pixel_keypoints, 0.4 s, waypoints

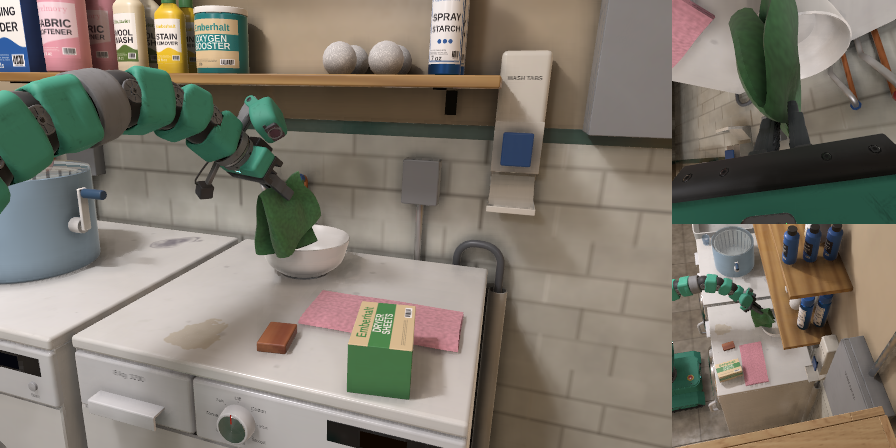R -100 -60 913, 54 48 70, -71 -19 68, 11. Camera 374, 2 -96 -27

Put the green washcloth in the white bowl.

R450393581482439597471437585
